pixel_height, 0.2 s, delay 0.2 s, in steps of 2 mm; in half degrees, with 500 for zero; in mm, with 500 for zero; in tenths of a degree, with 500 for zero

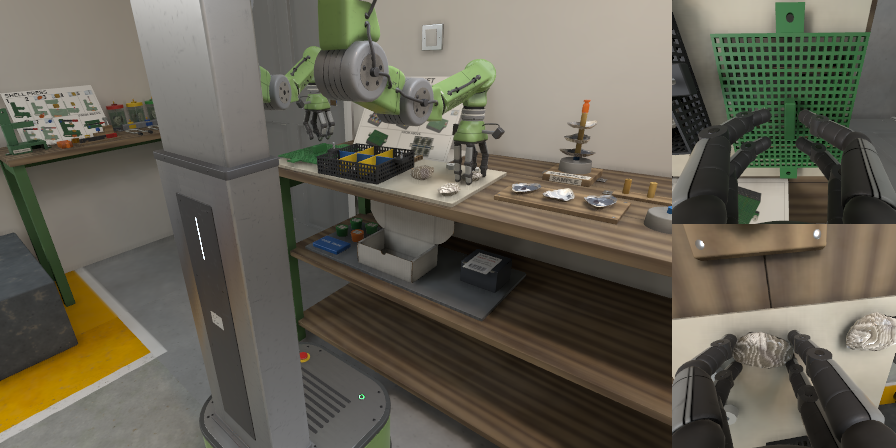R 343 345 1089, -5 100 -4, -74 -7 -67, 57, tips 18 -61 148, 18 12 156, -18 9 156, -18 -61 148. L -77 290 1480, 0 100 0, -70 0 72, 30, tips 18 23 146, 18 -23 146, -18 -23 146, -18 23 147. Base. Camera 1180, -2 40 92, 100 6 0

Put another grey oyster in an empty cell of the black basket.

R465174418500500500493t500508501i500500500m500500500r500504501 L318135445t500499499i500500500m500500500r500500500 B500500500
